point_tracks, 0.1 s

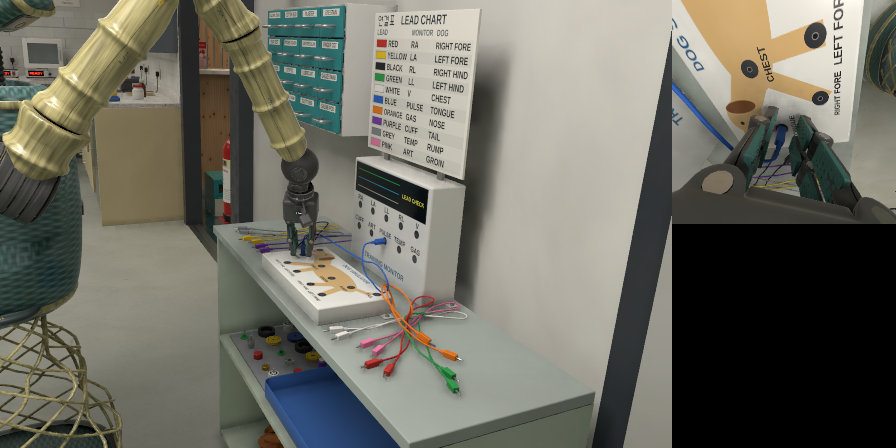R -85 52 1528, -1 81 59, -100 -6 7, 27. Base. Camera 1328, 4 -96 -29
0: (300.0, 204.3, 1.458)
1: (310.3, 244.5, 1.527)
2: (291.8, 243.2, 1.530)
base: (0.000, 0.000, 0.000)

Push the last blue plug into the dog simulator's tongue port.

0: (300.0, 201.8, 1.455)
1: (310.4, 242.1, 1.523)
2: (291.8, 240.9, 1.527)
